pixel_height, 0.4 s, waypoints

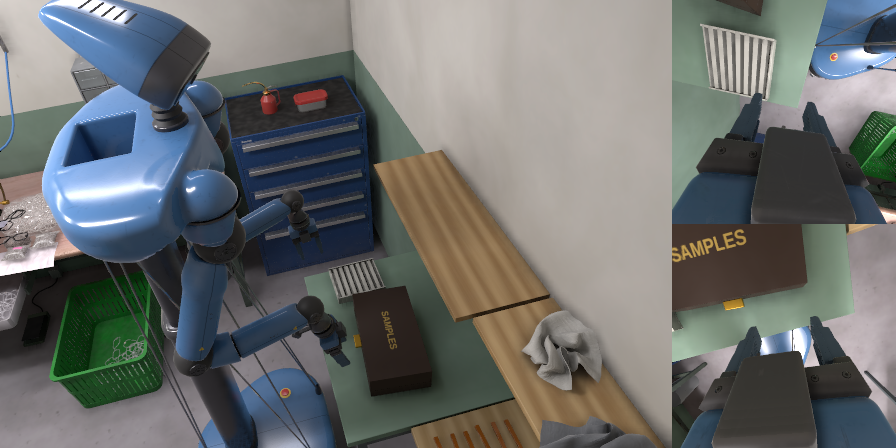R -100 1270 880, 31 95 5, 12 1 -99, 72. L -207 1252 1291, 16 98 -10, -96 13 -23, 60. Base. Camera 1463, -6 66 75, 100 9 0

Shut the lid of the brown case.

R341356211497500512500 L310251211500500500500 B500500500
